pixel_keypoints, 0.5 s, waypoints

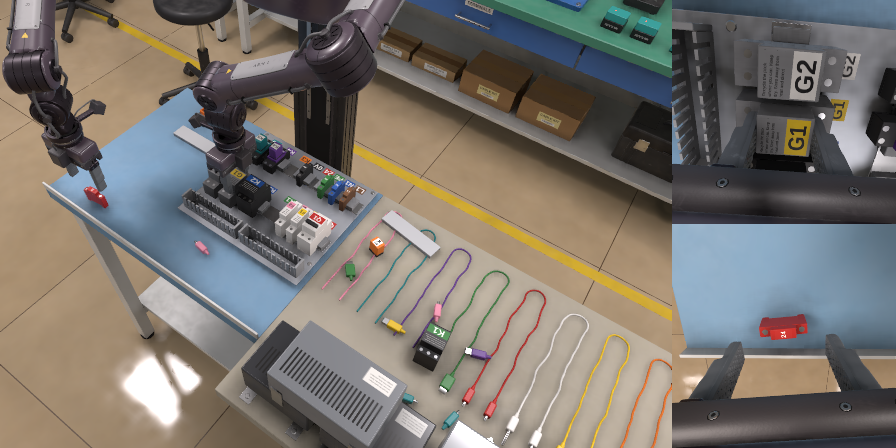R -555 -103 1211, -4 60 80, 87 42 -27, 74. L -231 -99 1258, -4 60 80, 58 -63 51, 43. Base. Camera 1813, 4 -60 -80

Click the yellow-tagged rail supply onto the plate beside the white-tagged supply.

R233371500 L395387511409432508394452513 B500500500
